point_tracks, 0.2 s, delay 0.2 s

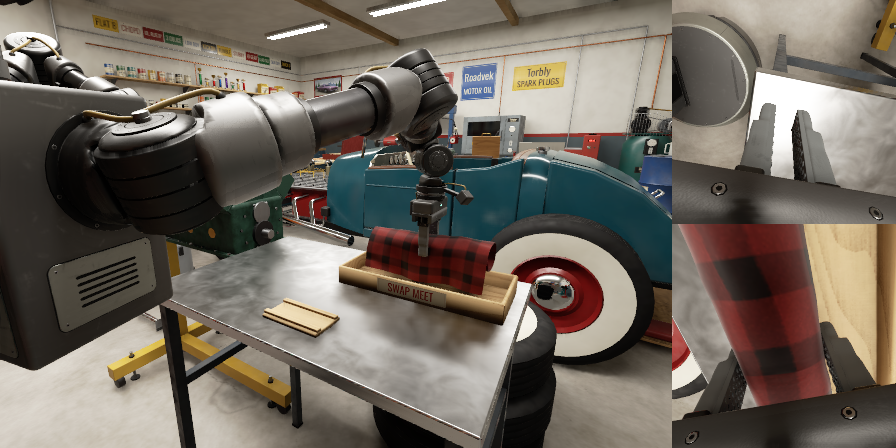R 222 57 836, 1 97 24, -56 21 -80, 56. L -466 11 861, 1 97 25, 59 -21 78, 16. Base. Camera 357, -1 -97 -25
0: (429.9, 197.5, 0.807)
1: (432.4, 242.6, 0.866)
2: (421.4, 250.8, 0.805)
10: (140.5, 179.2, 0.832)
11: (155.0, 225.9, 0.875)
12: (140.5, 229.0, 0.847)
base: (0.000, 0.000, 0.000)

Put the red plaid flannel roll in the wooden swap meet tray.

0: (428.6, 199.4, 0.801)
1: (430.6, 245.2, 0.857)
2: (420.8, 252.6, 0.804)
10: (140.3, 179.2, 0.831)
11: (154.8, 225.9, 0.875)
12: (140.4, 229.0, 0.847)
